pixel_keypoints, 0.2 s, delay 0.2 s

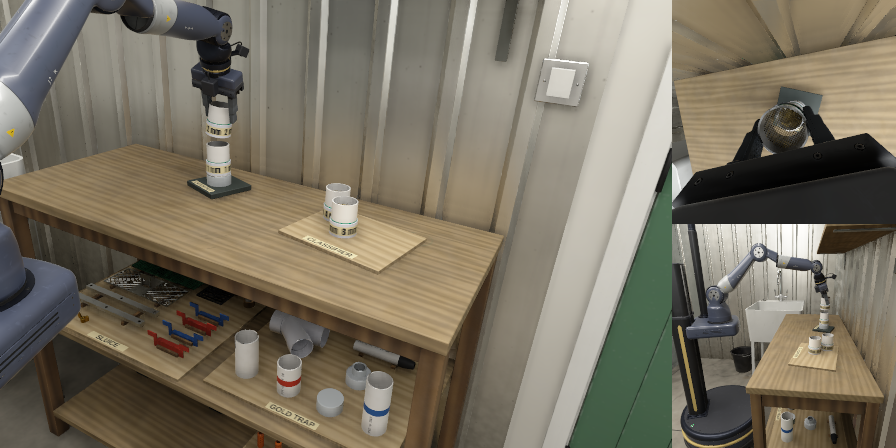R -283 -270 1253, -8 68 73, 93 30 -19, 55. Base. Camera 490, 7 -91 -42

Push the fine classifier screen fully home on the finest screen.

R382274502374333501398343503 B500500500
